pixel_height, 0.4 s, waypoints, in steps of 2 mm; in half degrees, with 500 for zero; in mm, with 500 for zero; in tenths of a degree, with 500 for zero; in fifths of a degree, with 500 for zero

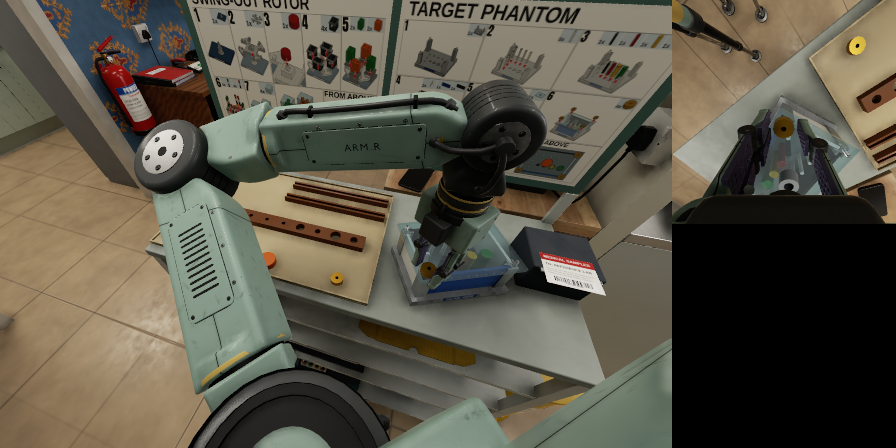R 159 367 246, 0 100 0, -58 0 81, 34. Base. Head -23 47. Camera 1347, 0 73 68, 100 0 0

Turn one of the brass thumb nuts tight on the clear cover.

R429265490500397500500 B500500500
